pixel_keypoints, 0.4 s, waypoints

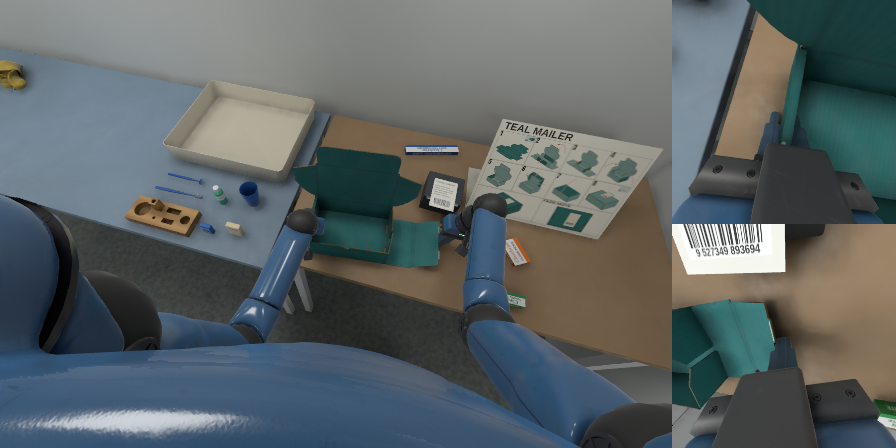R 327 51 932, -23 40 89, 96 25 14, 0. L -77 1 969, 4 1 100, 99 16 -4, 15. Base. Camera 1671, 0 -49 -87

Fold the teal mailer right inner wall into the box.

R630490456595507454602511462 L472502512480501511472500510 B500500500
